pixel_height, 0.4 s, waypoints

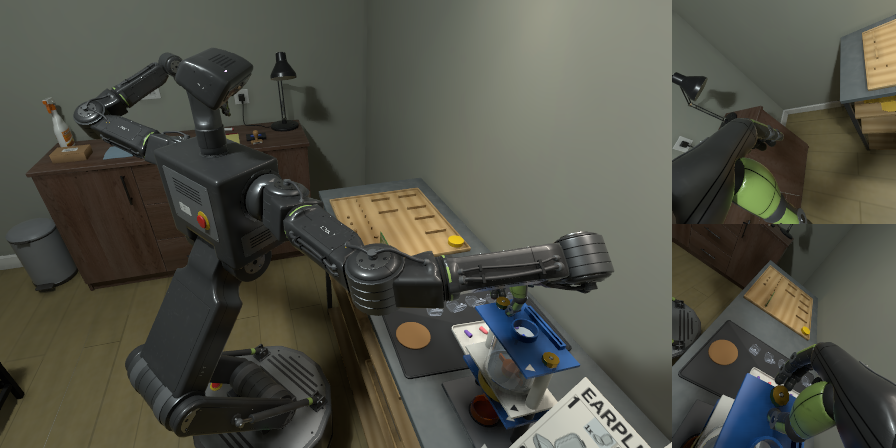R 312 542 542, -1 100 3, -12 -3 99, 29, tips 15 25 124, 24 69 125, 6 68 125, -10 40 66, -21 40 59. L -458 430 1394, 0 100 0, -67 0 -74, 96, tips 15 12 123, 21 -106 124, 4 -106 125, -13 -107 122, -28 -104 102. Base. Camera 815, -1 55 84, 100 3 0

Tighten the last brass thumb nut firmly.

R503300273499543502487t500507500i500494500m499495500r500500500l500500500 L213116386500500500500 B500500500
